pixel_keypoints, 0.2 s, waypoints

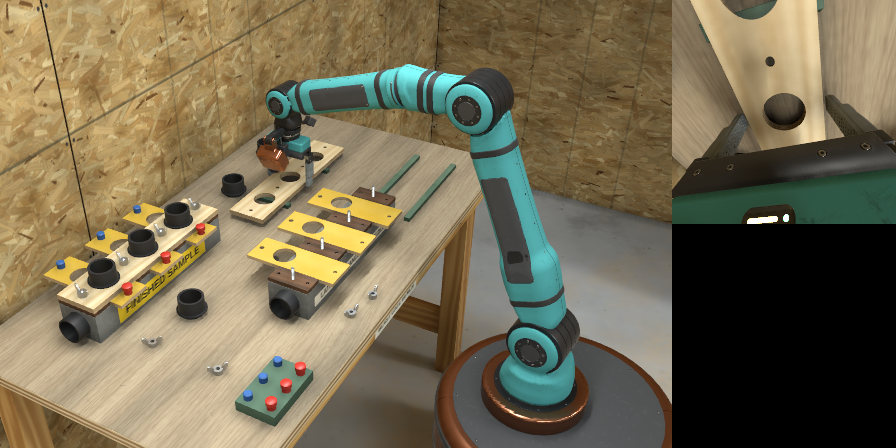R -124 -129 2224, 1 83 55, 87 26 -41, 110. Base. Camera 1157, -1 -83 -56

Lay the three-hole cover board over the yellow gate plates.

R451368500439421497468433504 B500500500
